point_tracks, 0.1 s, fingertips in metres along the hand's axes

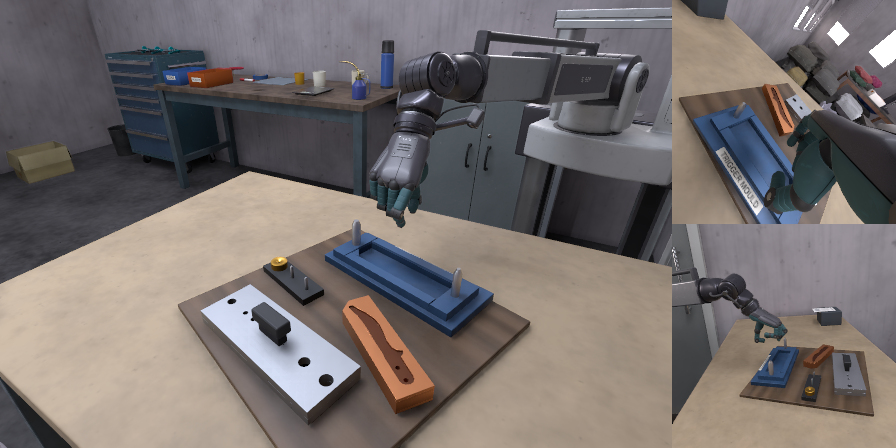R 113 -5 624, 4 87 50, -47 46 -75, 21, tips 16 20 106, 17 76 105, 7 36 87, -9 32 78, -18 32 70. Base. Camera 407, -3 -88 -48
0: (409.2, 148.5, 0.564)
1: (409.0, 214.4, 0.640)
2: (400.5, 225.7, 0.609)
3 thumb: (0.016, 0.020, 0.106)
4 index: (0.017, 0.076, 0.105)
5 middle: (0.007, 0.036, 0.087)
6 ring: (-0.009, 0.032, 0.078)
7 little: (-0.018, 0.032, 0.070)
base: (0.000, 0.000, 0.000)

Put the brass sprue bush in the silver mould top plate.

0: (411.1, 147.5, 0.564)
1: (410.5, 213.6, 0.639)
2: (402.1, 225.0, 0.608)
4 index: (0.016, 0.075, 0.105)
7 little: (-0.017, 0.032, 0.071)
base: (0.007, -0.007, 0.000)
